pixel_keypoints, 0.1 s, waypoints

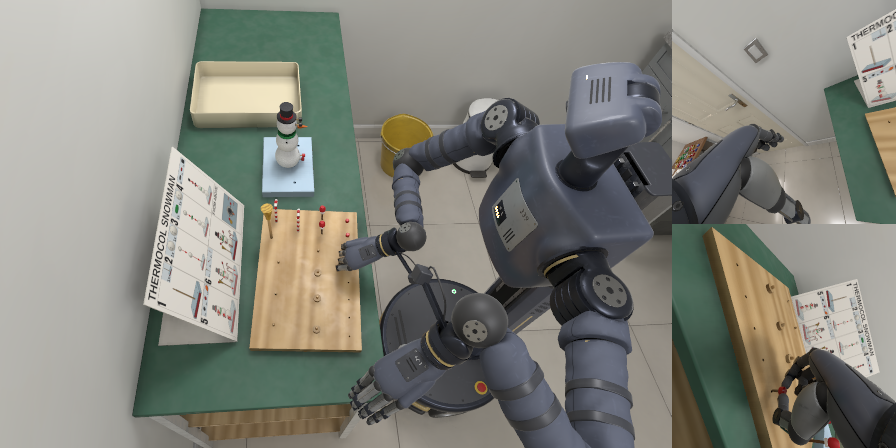R 29 106 1194, -37 14 92, -86 32 -40, 1, tips 17 34 106, 19 56 108, 7 44 66, -9 41 59, -21 40 53. L 83 263 721, -7 54 84, 87 -37 31, 96, tips 15 12 123, 21 -106 124, 4 -106 125, -13 -107 122, -28 -104 102. Base. Camera 1090, 7 -54 -84

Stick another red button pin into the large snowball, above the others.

R525545487509548487504550489t500500499i500497499m500501501r500500500l500501501 L562702500 B500500500
